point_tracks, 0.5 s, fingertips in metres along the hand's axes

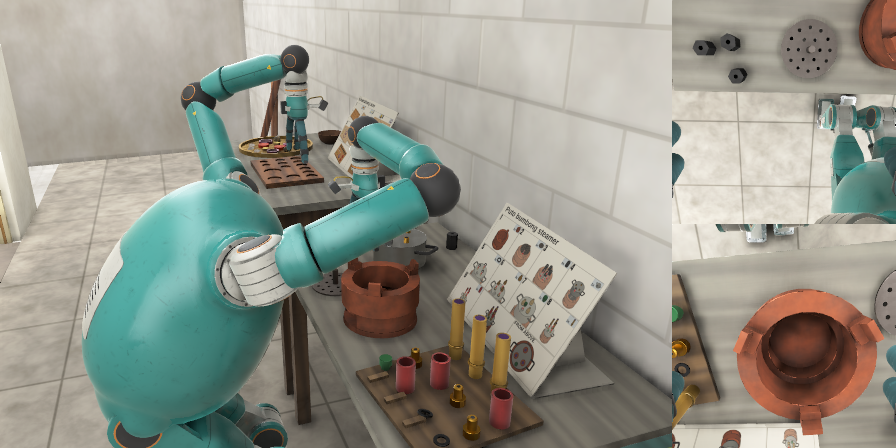R 67 19 1348, 2 93 37, -26 -35 90, 126, tips 0 -75 146, 12 74 147, -12 74 147. L -99 -194 1543, 2 93 37, 27 35 -90, 126, tips 0 75 145, 12 -74 147, -12 -74 147. Base. Camera 769, -2 -93 -37
0: (364.0, 181.8, 1.304)
1: (374.2, 243.2, 1.282)
2: (354.7, 220.3, 1.414)
3 thumb: (0.000, -0.075, 0.146)
4 index: (0.012, 0.074, 0.147)
5 middle: (-0.012, 0.074, 0.147)
10: (295.9, 104.5, 1.499)
11: (303.8, 156.7, 1.477)
12: (292.3, 143.7, 1.608)
13 thumb: (0.000, 0.075, 0.145)
14 index: (0.012, -0.074, 0.147)
15 middle: (-0.012, -0.074, 0.147)
base: (0.000, 0.000, 0.000)

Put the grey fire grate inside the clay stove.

0: (363.8, 181.7, 1.303)
1: (374.0, 243.2, 1.281)
2: (354.5, 220.3, 1.413)
10: (295.5, 104.4, 1.498)
11: (303.5, 156.6, 1.476)
12: (292.1, 143.6, 1.607)
base: (0.017, 0.044, 0.036)
